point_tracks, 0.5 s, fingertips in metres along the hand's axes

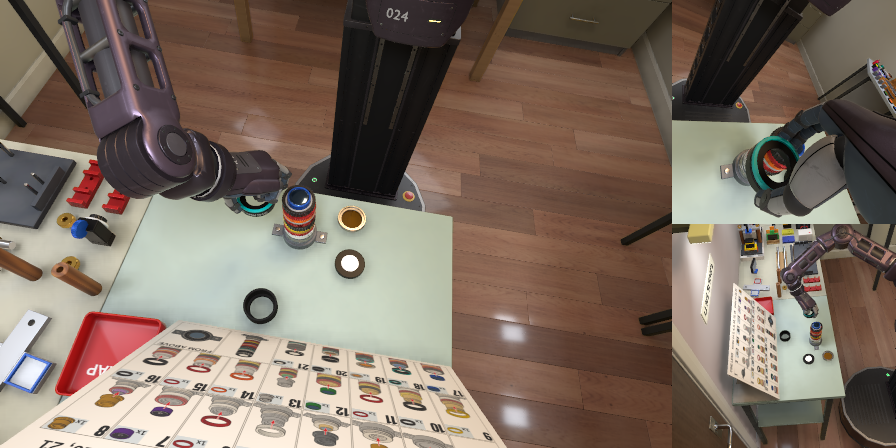R -115 -40 524, -8 45 89, 79 -52 34, 48, tips 12 10 104, 20 70 105, 5 70 105, -8 36 47, -18 35 42. Base. Camera 621, 8 -45 -89
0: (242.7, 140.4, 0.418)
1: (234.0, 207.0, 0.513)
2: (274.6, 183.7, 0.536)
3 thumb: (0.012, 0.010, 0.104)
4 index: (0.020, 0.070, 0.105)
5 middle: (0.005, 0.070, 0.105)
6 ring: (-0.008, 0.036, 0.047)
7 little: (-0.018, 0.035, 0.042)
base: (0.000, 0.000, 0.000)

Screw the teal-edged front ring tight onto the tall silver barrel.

0: (295.1, 133.9, 0.435)
1: (288.1, 201.4, 0.531)
2: (306.1, 175.0, 0.554)
3 thumb: (0.013, 0.028, 0.101)
4 index: (0.019, 0.059, 0.105)
5 middle: (0.005, 0.061, 0.103)
6 ring: (-0.008, 0.035, 0.047)
